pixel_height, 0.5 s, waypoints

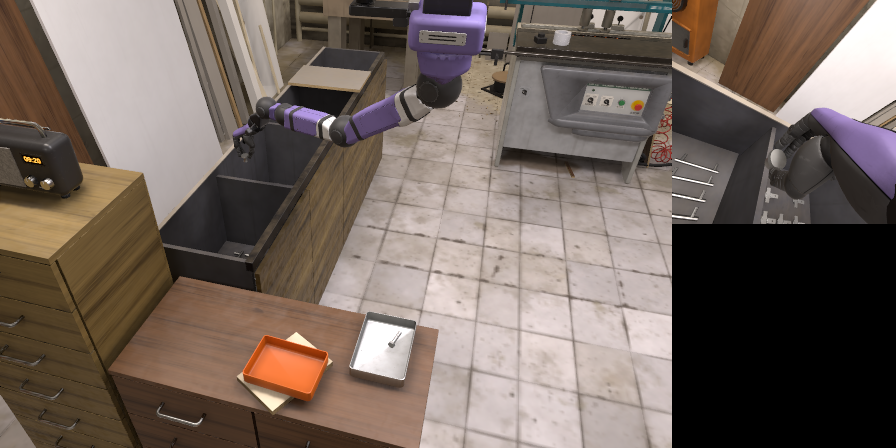R -348 957 1697, 0 100 0, -85 0 53, 22, tips 15 26 122, 24 65 123, 6 62 123, -8 29 64, -17 31 56. Base. Camera 1072, -1 60 80, 100 1 0

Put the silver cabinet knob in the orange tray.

R244153115500500500485t501509498i498495499m500496499r499500499l501500501 B502610500
